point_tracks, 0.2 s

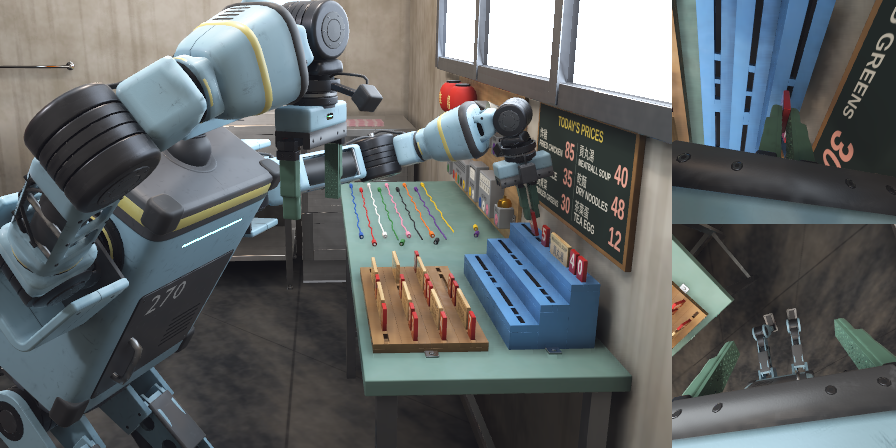R -29 -32 891, 1 96 27, -41 25 -88, 110. L 413 -24 1468, 26 93 26, 97 -25 -5, 7. Base. Camera 541, -1 -96 -27
0: (311.0, 103.4, 0.859)
1: (333.3, 187.4, 0.948)
2: (289.2, 209.4, 0.834)
10: (519.8, 157.5, 1.437)
11: (536.7, 210.1, 1.468)
12: (524.2, 213.3, 1.469)
base: (0.000, 0.000, 0.000)

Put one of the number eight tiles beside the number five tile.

0: (310.9, 103.3, 0.859)
1: (333.1, 187.3, 0.949)
2: (289.0, 209.3, 0.834)
10: (523.4, 159.8, 1.439)
11: (538.8, 212.6, 1.470)
12: (529.4, 215.1, 1.471)
